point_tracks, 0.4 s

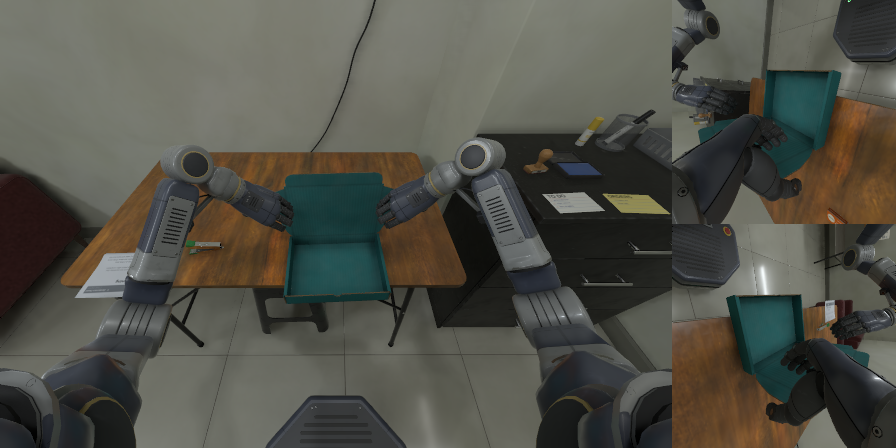R 165 -24 636, -4 13 99, -86 51 -10, 60, tips 15 9 124, 21 84 125, 4 84 125, -13 85 121, -27 87 109. L -170 -14 627, -2 12 99, -89 -45 4, 60, tips 15 -9 124, 21 -84 125, 4 -84 125, -12 -85 122, -28 -87 109. Base. Head 0 48. Camera 638, 0 -67 -75
0: (414.7, 204.4, 0.517)
1: (410.9, 206.1, 0.640)
2: (385.3, 221.6, 0.632)
3: (0.015, 0.009, 0.124)
4: (0.021, 0.084, 0.125)
5: (0.004, 0.084, 0.125)
6: (-0.013, 0.085, 0.121)
7: (-0.027, 0.087, 0.109)
10: (254.5, 208.9, 0.508)
11: (255.4, 210.5, 0.629)
12: (282.6, 224.4, 0.626)
13: (0.015, -0.009, 0.124)
14: (0.021, -0.084, 0.125)
15: (0.004, -0.084, 0.125)
16: (-0.012, -0.085, 0.122)
17: (-0.028, -0.087, 0.109)
base: (0.000, 0.000, 0.000)
head: (0.001, 0.838)

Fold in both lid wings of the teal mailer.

0: (416.0, 204.0, 0.518)
1: (411.1, 203.0, 0.640)
2: (386.2, 219.5, 0.634)
3: (0.015, 0.010, 0.124)
5: (0.004, 0.083, 0.125)
10: (252.8, 208.6, 0.508)
11: (255.2, 207.4, 0.629)
12: (281.7, 222.5, 0.626)
13: (0.015, -0.010, 0.124)
14: (0.021, -0.083, 0.125)
17: (-0.028, -0.086, 0.109)
head: (-0.002, 0.839)
